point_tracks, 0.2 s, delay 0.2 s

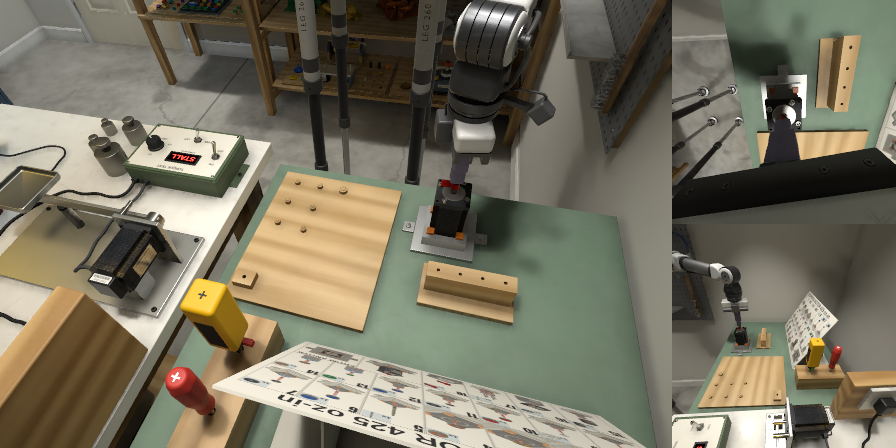R 192 -78 633, 7 62 78, -9 78 -62, 0. Base. Camera 612, -7 -62 -78
0: (471.2, 109.5, 0.539)
1: (456.1, 169.2, 0.639)
2: (457.3, 178.2, 0.626)
base: (0.000, 0.000, 0.000)

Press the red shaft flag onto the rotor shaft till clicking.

0: (470.3, 113.9, 0.544)
1: (455.4, 172.4, 0.644)
2: (456.6, 181.4, 0.632)
